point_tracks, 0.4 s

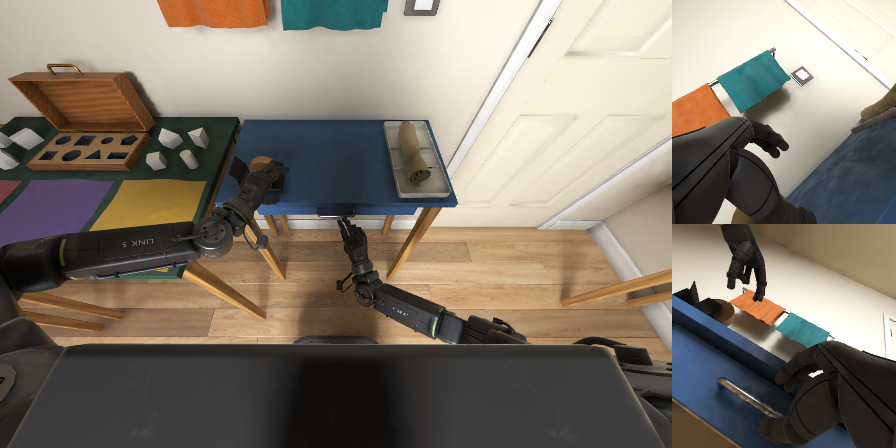R 20 11 680, -33 -67 66, -7 -68 -73, 36, tips 12 15 105, 20 64 105, 5 64 105, -8 34 56, -18 33 50. L -140 -99 558, 33 -25 91, -28 90 34, 66, tips 12 0 104, 20 -78 106, 5 -79 105, -8 -34 55, -18 -32 50. Base. Head 0 58. Camera 1313, 0 -53 -85
0: (357.2, 257.2, 0.601)
1: (341.9, 232.5, 0.700)
2: (341.0, 220.3, 0.659)
3: (0.012, 0.015, 0.105)
4: (0.020, 0.064, 0.105)
5: (0.005, 0.064, 0.105)
6: (-0.008, 0.034, 0.056)
7: (-0.018, 0.033, 0.050)
10: (245.4, 188.5, 0.448)
11: (275.7, 199.5, 0.572)
12: (282.3, 166.5, 0.543)
13: (0.012, 0.000, 0.104)
14: (0.020, -0.078, 0.106)
15: (0.005, -0.079, 0.105)
16: (-0.008, -0.034, 0.055)
17: (-0.018, -0.032, 0.050)
base: (0.000, 0.000, 0.000)
head: (0.002, 1.013)

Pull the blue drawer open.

0: (356.5, 256.3, 0.604)
1: (341.4, 230.9, 0.700)
2: (340.6, 220.4, 0.665)
3: (0.013, 0.026, 0.103)
4: (0.019, 0.059, 0.105)
5: (0.005, 0.059, 0.104)
6: (-0.008, 0.034, 0.055)
7: (-0.018, 0.033, 0.049)
10: (245.6, 188.5, 0.448)
11: (275.7, 199.5, 0.572)
12: (282.4, 166.4, 0.543)
13: (0.013, 0.000, 0.104)
14: (0.019, -0.079, 0.105)
17: (-0.017, -0.032, 0.050)
